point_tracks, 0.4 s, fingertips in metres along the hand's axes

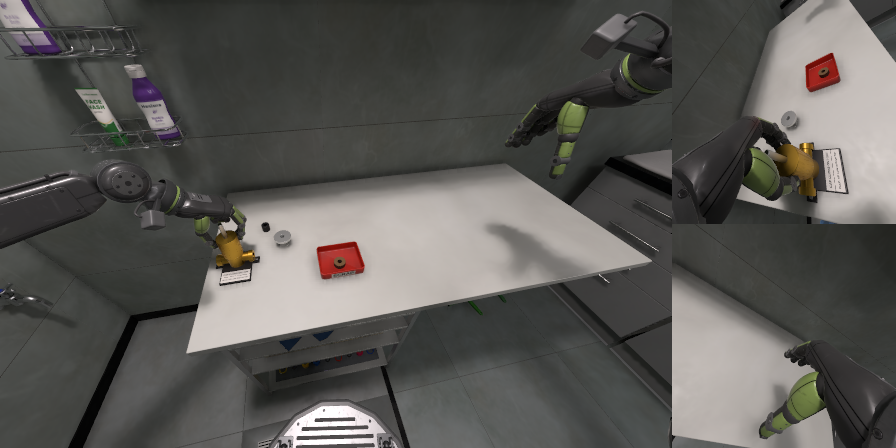R 354 -124 403, 0 73 69, -2 -69 73, 96, tips 15 -12 123, 21 106 124, 4 106 125, -13 107 122, -28 104 102. L -263 34 543, -1 72 69, -79 42 -45, 40, tips 15 -17 124, 24 -73 125, 6 -72 125, -10 -43 56, -22 -42 51. Camera 495, 0 -72 -69
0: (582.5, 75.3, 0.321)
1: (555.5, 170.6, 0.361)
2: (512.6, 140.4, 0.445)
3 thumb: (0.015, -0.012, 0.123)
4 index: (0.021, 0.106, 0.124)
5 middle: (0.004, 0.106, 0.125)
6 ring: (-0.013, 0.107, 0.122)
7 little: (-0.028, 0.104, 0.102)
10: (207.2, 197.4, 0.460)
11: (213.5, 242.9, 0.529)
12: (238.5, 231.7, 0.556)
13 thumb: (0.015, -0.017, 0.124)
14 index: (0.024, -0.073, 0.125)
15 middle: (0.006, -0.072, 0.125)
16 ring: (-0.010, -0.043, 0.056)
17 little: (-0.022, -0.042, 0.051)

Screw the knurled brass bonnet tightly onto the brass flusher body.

0: (582.3, 75.6, 0.321)
1: (555.4, 170.7, 0.362)
2: (512.6, 140.5, 0.446)
10: (209.0, 198.0, 0.460)
11: (218.8, 236.9, 0.544)
12: (236.7, 238.6, 0.541)
13 thumb: (0.017, -0.040, 0.119)
14 index: (0.023, -0.061, 0.123)
15 middle: (0.005, -0.060, 0.122)
16 ring: (-0.011, -0.042, 0.056)
